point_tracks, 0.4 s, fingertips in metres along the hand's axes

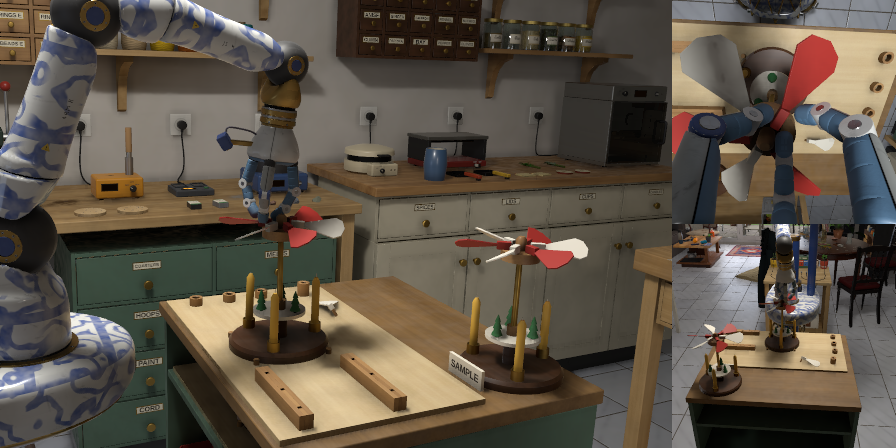R -121 -20 1298, -16 97 20, 2 -20 98, 23, tips 0 -20 146, 16 10 146, -17 10 146. Base. Camera 519, 4 -97 -22
0: (273.8, 141.9, 1.274)
1: (262.6, 213.8, 1.277)
2: (265.5, 209.2, 1.319)
3 thumb: (0.000, -0.020, 0.146)
4 index: (0.016, 0.010, 0.146)
5 middle: (-0.017, 0.010, 0.146)
base: (0.000, 0.000, 0.000)

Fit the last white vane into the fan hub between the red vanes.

0: (273.3, 136.7, 1.272)
1: (261.9, 208.8, 1.274)
2: (264.9, 204.2, 1.317)
3 thumb: (0.000, -0.019, 0.146)
4 index: (0.018, 0.010, 0.146)
